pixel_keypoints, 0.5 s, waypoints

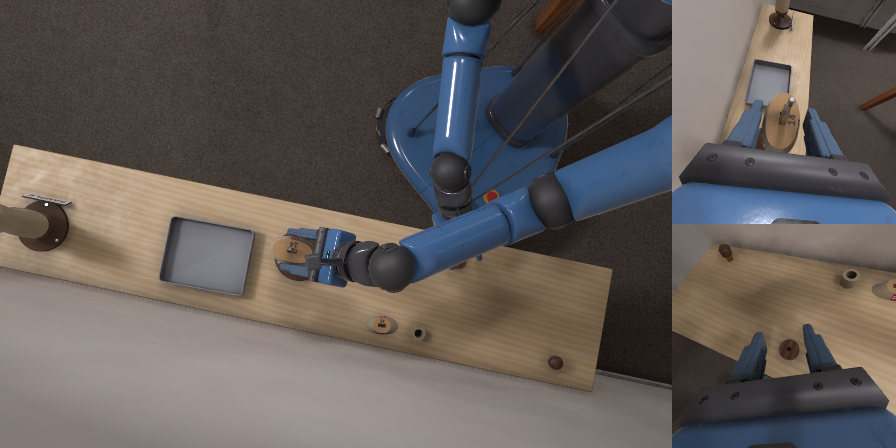R 275 72 1315, 24 78 58, -95 31 -3, 50. L -78 49 1124, -75 -10 65, 20 -98 9, 55. Base. Camera 1389, 0 -9 -100

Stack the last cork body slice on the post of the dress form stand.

L522558487
